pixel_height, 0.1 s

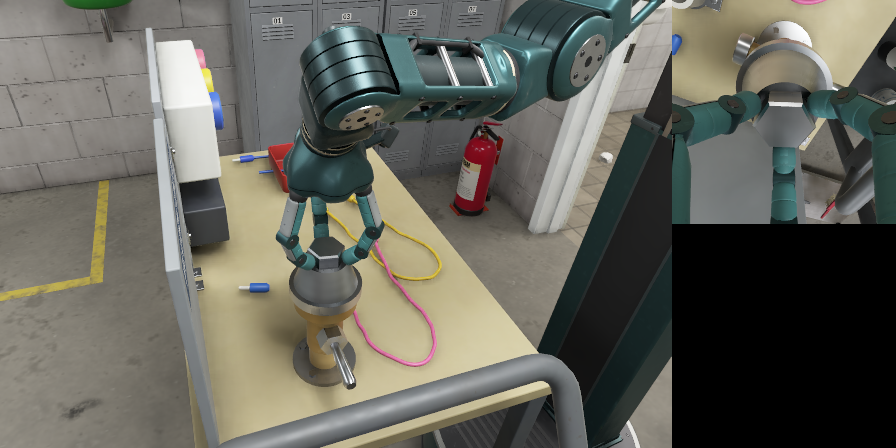R -2 374 452, 0 100 0, 21 0 -98, 39, tips 0 -28 152, 24 14 152, -24 14 152. Camera 583, 2 60 80, 100 -3 0

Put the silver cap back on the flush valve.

R325247210500500500513t500493500i507504500m493504500
